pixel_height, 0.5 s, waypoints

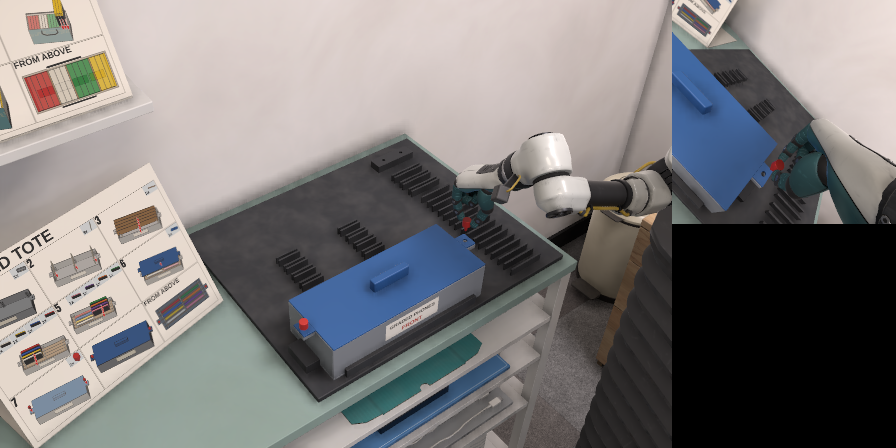R 237 955 1083, -5 100 4, -76 -6 64, 4, tips 15 34 124, 15 61 126, 6 44 69, -10 41 61, -21 40 55. Base. Camera 1106, -1 67 75, 100 1 0

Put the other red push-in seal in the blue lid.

R467224136500500500496t501513497i502487496m500500498r500500498l501500499 B500500500
